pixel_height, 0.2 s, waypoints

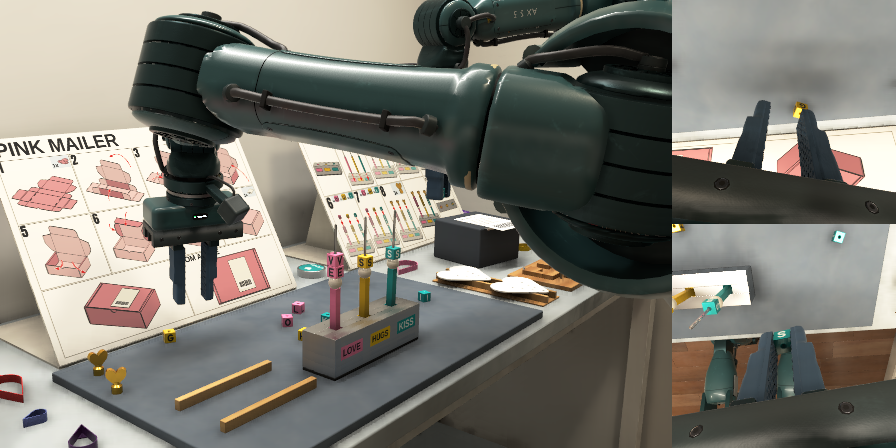R 135 166 947, 0 100 1, 51 -1 86, 13. L -176 285 878, -6 99 12, -87 1 -49, 25. Base. Camera 370, 0 22 98, 100 -1 0

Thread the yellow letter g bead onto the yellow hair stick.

R413177222500511500495 L167300067504510503500 B500500500
